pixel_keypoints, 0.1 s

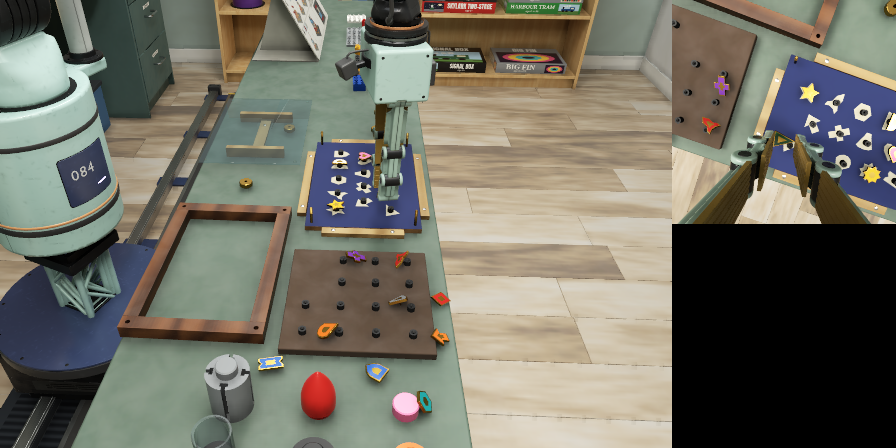R 83 -72 948, -1 81 58, -15 -58 80, 29. Base. Camera 589, 0 -80 -60

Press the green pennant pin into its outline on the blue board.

R561341525560440538555431512 B500500500
